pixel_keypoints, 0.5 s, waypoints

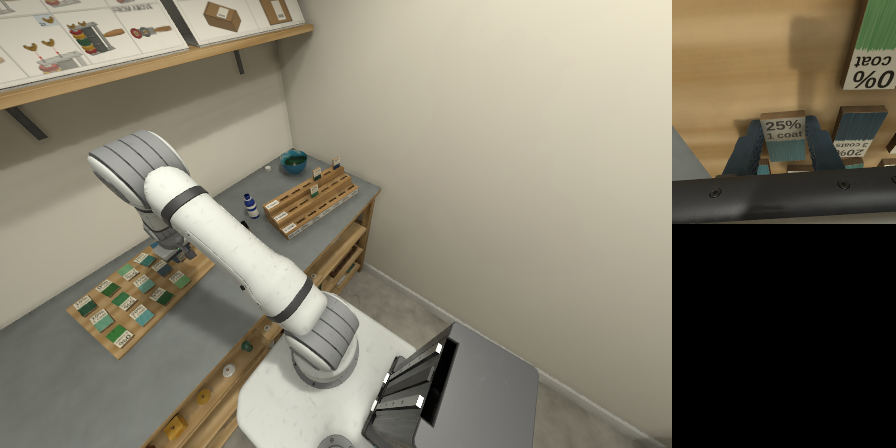R -570 115 831, -31 49 82, -46 68 -57, 39. Base. Camera 1574, 0 -65 -76

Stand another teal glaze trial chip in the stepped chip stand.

R334511461347530453342536479 B500500500
